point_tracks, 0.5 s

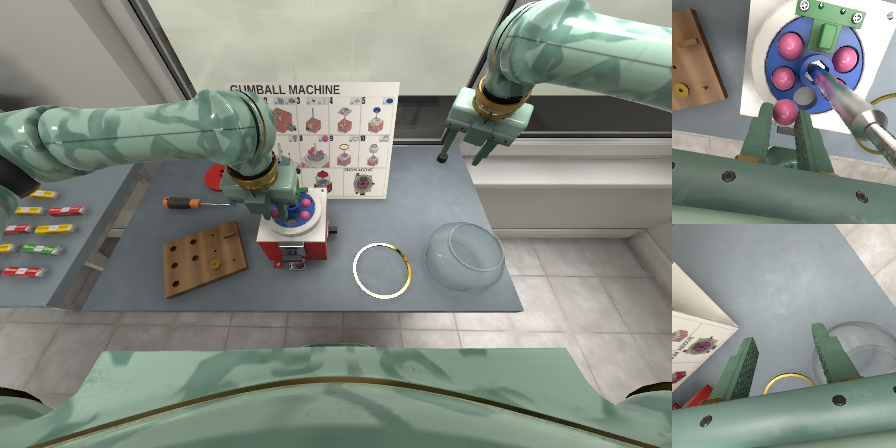R 261 -147 465, 11 34 94, 87 42 -25, 54. L -122 -21 451, -1 45 89, 100 4 0, 23. Base. Head 0 60. Camera 555, 0 -50 -86
0: (492.3, 104.0, 0.353)
1: (443.0, 146.2, 0.474)
2: (479.1, 158.4, 0.455)
10: (256.9, 174.7, 0.344)
11: (285.2, 213.2, 0.451)
12: (264.0, 212.3, 0.452)
base: (0.000, 0.000, 0.000)
head: (-0.007, 1.042)

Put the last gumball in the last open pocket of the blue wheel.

0: (492.2, 104.0, 0.352)
1: (442.9, 146.2, 0.474)
2: (478.9, 158.4, 0.455)
10: (272.6, 172.6, 0.347)
11: (296.8, 210.6, 0.455)
12: (277.1, 210.5, 0.455)
